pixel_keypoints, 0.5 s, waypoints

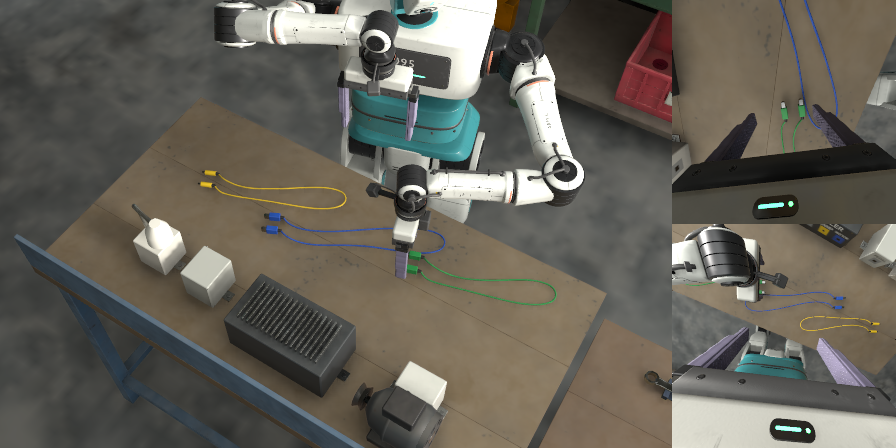R 87 -207 1682, 2 58 82, -95 -23 19, 128. L 162 66 1828, 3 58 82, 27 -79 55, 105. Base. Camera 1607, -2 -58 -82

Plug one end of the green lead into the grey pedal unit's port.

L571518525571548513566574536 B500500500
